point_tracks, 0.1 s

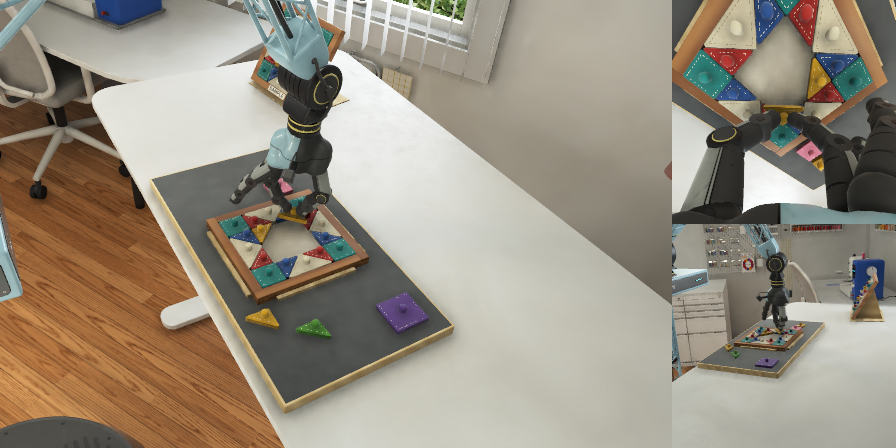R -82 -38 1164, -14 74 66, -96 -27 10, 8, tips 0 -16 176, 30 110 167, 0 15 178, -30 111 168. Base. Camera 822, 8 -75 -65
0: (299.5, 154.1, 1.085)
1: (300.2, 205.5, 1.163)
2: (286.8, 201.7, 1.166)
3: (0.000, -0.016, 0.176)
4: (0.030, 0.110, 0.167)
5: (0.000, 0.015, 0.178)
6: (-0.030, 0.111, 0.168)
base: (0.000, 0.000, 0.000)

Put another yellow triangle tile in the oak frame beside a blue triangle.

0: (298.6, 155.6, 1.089)
1: (297.8, 206.3, 1.167)
2: (288.1, 203.6, 1.169)
3: (0.000, -0.014, 0.175)
5: (0.000, 0.010, 0.176)
6: (-0.030, 0.116, 0.164)
